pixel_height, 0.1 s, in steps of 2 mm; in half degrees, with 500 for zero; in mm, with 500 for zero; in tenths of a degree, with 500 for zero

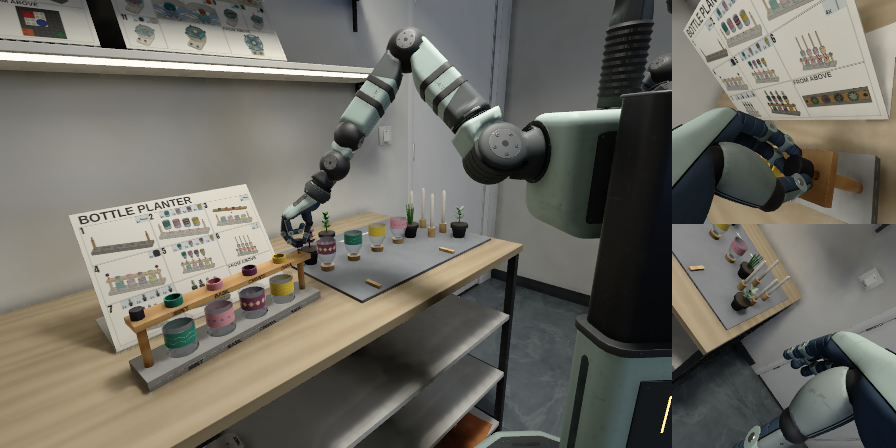R 768 86 1016, 0 100 1, -75 -1 66, 81, tips 13 -10 103, 18 89 104, 3 90 105, -11 90 102. L -107 266 797, -1 100 1, 99 1 13, 12, tips 13 -26 104, 20 -52 105, 3 -50 105, -8 -28 56. Base. Camera 1218, -2 28 96, 100 5 0

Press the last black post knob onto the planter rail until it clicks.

R605139566500500500500 L298241473500500500488t502474489i498513495m501513494r500500500 B500500500
